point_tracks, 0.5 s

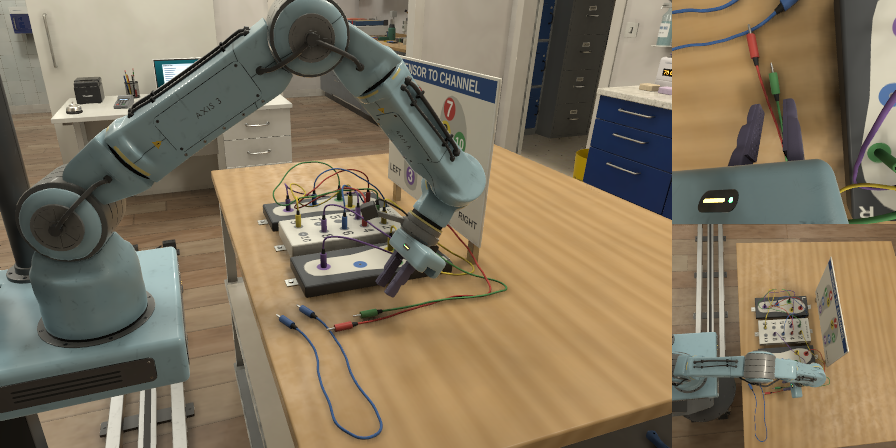R 81 93 833, -54 83 15, -34 -38 86, 23. Base. Camera 480, 0 -91 -41
0: (425.6, 219.3, 0.814)
1: (389.9, 285.8, 0.814)
2: (378.7, 273.2, 0.851)
base: (0.000, 0.000, 0.000)

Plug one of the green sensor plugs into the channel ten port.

0: (423.1, 225.9, 0.817)
1: (381.6, 288.6, 0.813)
2: (371.8, 276.7, 0.847)
